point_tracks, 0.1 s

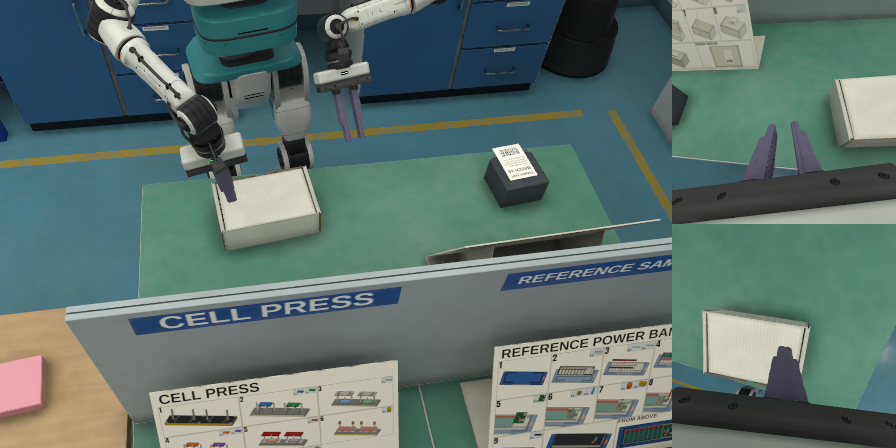R -239 -66 1417, 11 56 82, -96 27 -5, 0. L 45 -220 1544, 21 94 27, -93 27 -23, 24. Base. Camera 1272, 3 -59 -81
0: (215.7, 160.0, 1.319)
1: (234.0, 192.9, 1.418)
2: (225.5, 195.2, 1.417)
10: (343.2, 85.4, 1.512)
11: (344.8, 136.2, 1.539)
12: (361.3, 131.9, 1.549)
base: (0.000, 0.000, 0.000)

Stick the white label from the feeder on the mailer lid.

0: (214.9, 160.6, 1.319)
1: (233.3, 193.5, 1.418)
2: (224.7, 195.8, 1.417)
10: (342.6, 86.1, 1.511)
11: (344.3, 136.8, 1.539)
12: (360.8, 132.6, 1.549)
base: (-0.004, 0.000, 0.020)
